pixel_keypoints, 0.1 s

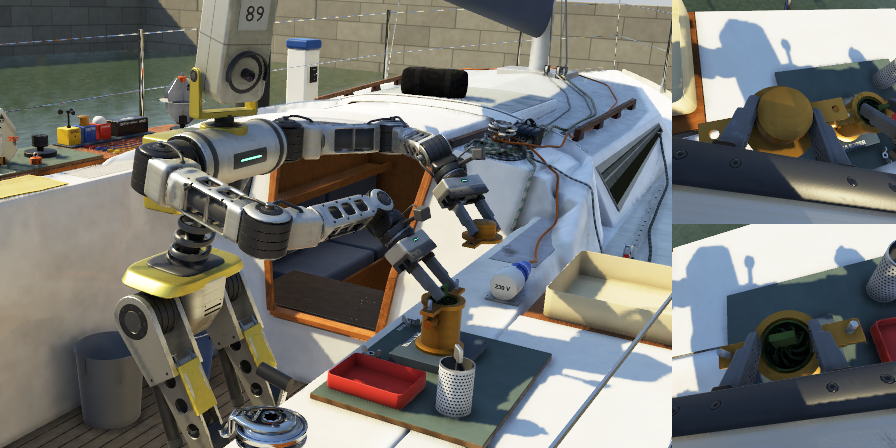R 208 126 1587, 63 75 -18, -49 22 -84, 52. L 311 7 1735, 43 81 -39, -79 13 -60, 54. Base. Camera 1485, 5 -96 -27

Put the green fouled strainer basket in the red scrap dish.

R566524500608591489602598511 L617436500634505502655499498 B500500500
